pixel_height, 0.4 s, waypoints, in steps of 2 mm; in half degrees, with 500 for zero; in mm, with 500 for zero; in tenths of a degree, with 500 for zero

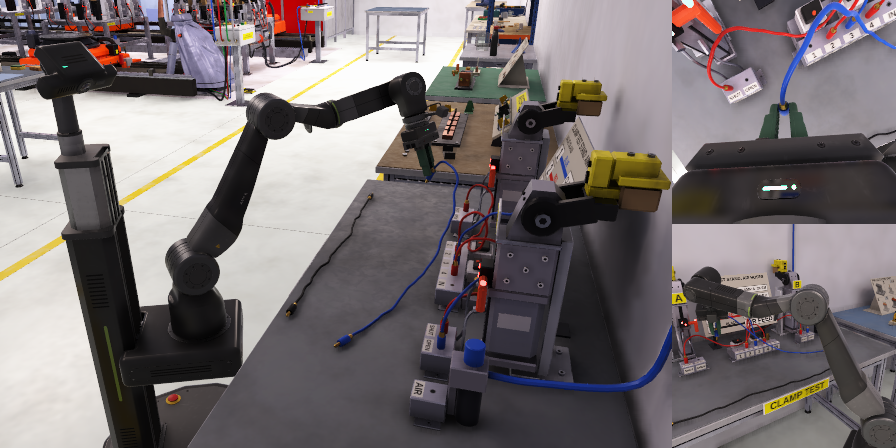R 247 498 1422, 28 94 -21, -61 0 -80, 14. Base. Camera 1548, 0 42 91, 100 1 0

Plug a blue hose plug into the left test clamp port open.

R453182502484463468486 B500500500
